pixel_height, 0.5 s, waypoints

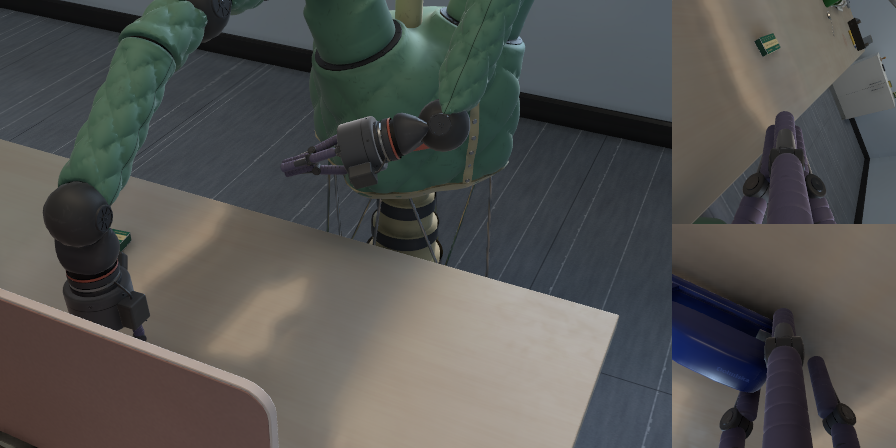R -289 811 844, 7 100 -3, -84 4 -55, 43. L -73 683 1151, -93 34 10, -33 -93 13, 2. Camera 840, 0 57 82, 100 0 0

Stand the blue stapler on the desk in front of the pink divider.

R119381015499500500490 L289166157500499500498
